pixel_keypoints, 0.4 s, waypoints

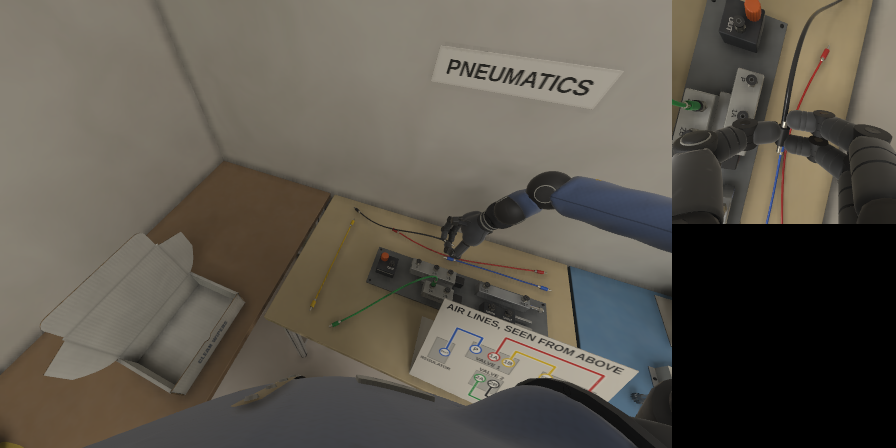R 387 63 918, -27 38 88, 21 -87 44, 4, tips 0 -15 158, 15 12 159, -15 11 160. Base. Camera 924, -1 -60 -80

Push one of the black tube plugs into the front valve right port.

R649513469613536443612531440t500516490i500488493m500486492 B500500500
